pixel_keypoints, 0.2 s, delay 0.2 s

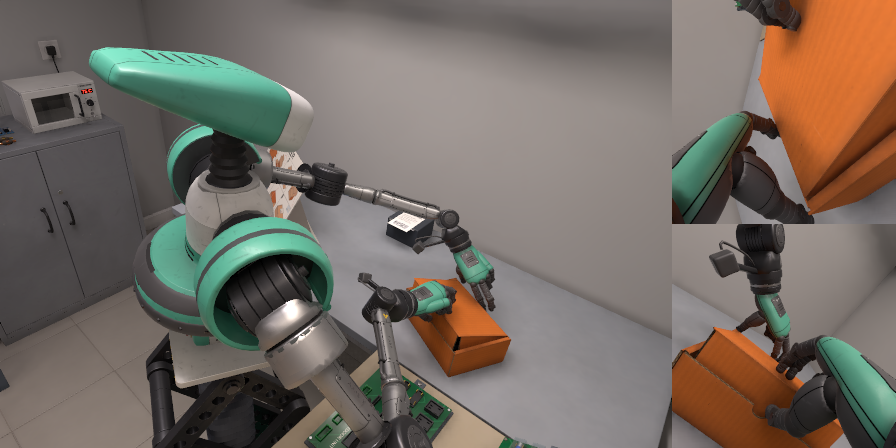R 244 207 1063, 43 58 69, 76 -65 8, 41, tips 16 20 124, 24 76 125, 7 76 125, -10 42 58, -22 41 52. L 376 189 1187, 34 72 61, -31 -52 79, 96, tips 15 12 123, 23 -97 127, 6 -106 125, -10 -40 66, -22 -39 60. Base. Camera 843, 5 -84 -54

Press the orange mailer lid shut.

R578609512583656512604627511t500495500i500504500m500504500r500500500l500500500 L630559500626582500649624500t500500500i501492498m500501500l500500500 B500500500
